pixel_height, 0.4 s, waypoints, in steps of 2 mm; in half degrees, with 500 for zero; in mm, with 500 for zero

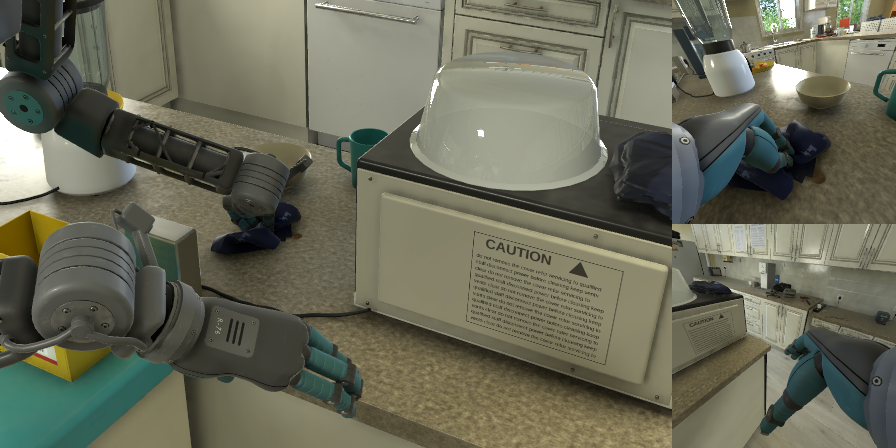R -44 518 618, 19 87 45, 97 -10 -21, 96, tips 15 -12 123, 21 106 124, 4 106 125, -13 107 122. L -121 765 1316, 27 90 35, 68 8 -73, 0, tips 14 -39 125, 22 -50 126, 3 -49 126, -12 -46 121. Camera 1699, 0 50 86, 100 0 0

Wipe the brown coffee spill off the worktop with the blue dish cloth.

R286375591 L303233466499510499501t507457474i495528485m502516491r500499501
